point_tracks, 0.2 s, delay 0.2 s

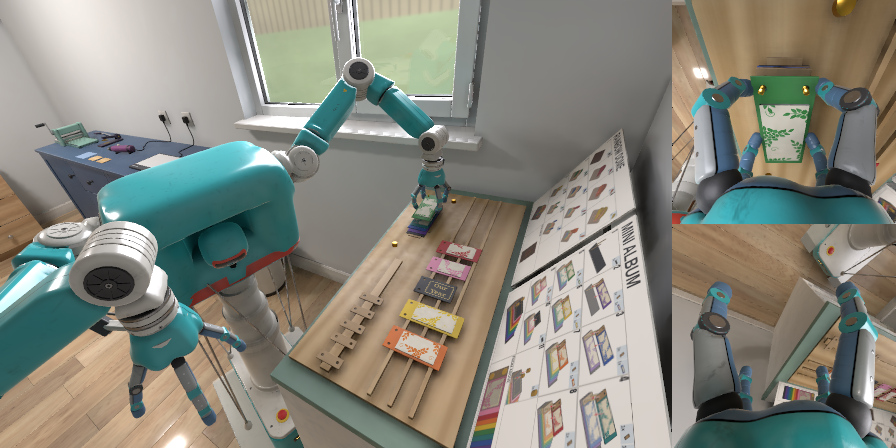R -205 216 452, 12 82 56, 79 -41 45, 126, tips 0 -73 123, 72 0 123, 0 72 123, -72 0 123. L 311 -70 1039, 13 82 56, 97 -23 11, 83, tips 0 49 124, 47 0 123, 0 -48 123, -47 0 123. Base. Camera 611, -13 -82 -56
0: (155.5, 319.3, 0.385)
1: (137.0, 408.5, 0.419)
2: (239.2, 344.2, 0.485)
3: (0.000, -0.073, 0.123)
4: (0.072, 0.000, 0.123)
5: (0.000, 0.072, 0.123)
6: (-0.072, 0.000, 0.123)
10: (431.1, 168.3, 0.971)
11: (444.0, 198.3, 1.045)
12: (414.8, 205.1, 1.033)
13: (0.000, 0.049, 0.124)
14: (0.047, 0.000, 0.123)
15: (0.000, -0.048, 0.123)
16: (-0.047, 0.000, 0.123)
base: (0.000, 0.000, 0.000)

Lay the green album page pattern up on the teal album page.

0: (155.7, 319.2, 0.385)
1: (137.2, 408.5, 0.420)
2: (239.3, 344.2, 0.485)
10: (430.4, 174.1, 0.984)
11: (441.2, 203.8, 1.056)
12: (416.4, 209.6, 1.046)
13: (0.000, 0.045, 0.124)
14: (0.042, 0.000, 0.122)
15: (-0.002, -0.041, 0.123)
16: (-0.040, 0.000, 0.123)
